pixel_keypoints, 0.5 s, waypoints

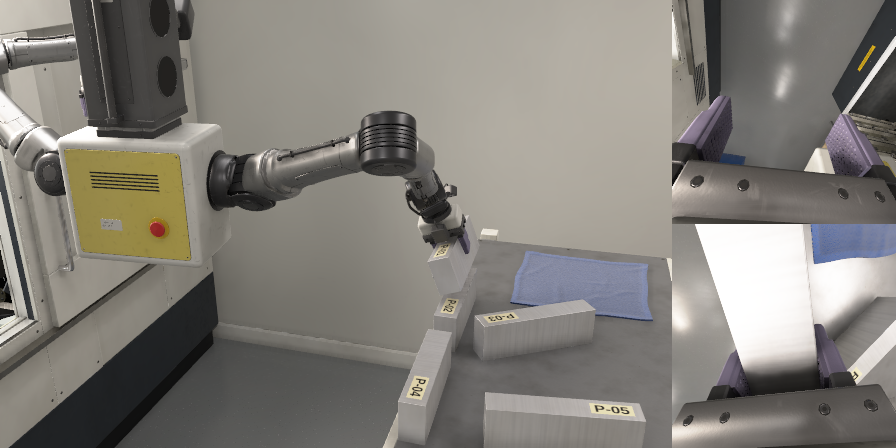R 275 56 1626, 44 76 48, 87 -23 -43, 50. L -629 -307 1899, 3 93 37, 97 6 -24, 94. Camera 2082, -3 -93 -37

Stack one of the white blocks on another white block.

R589485476598550475622540477 L264265500290332500253330500
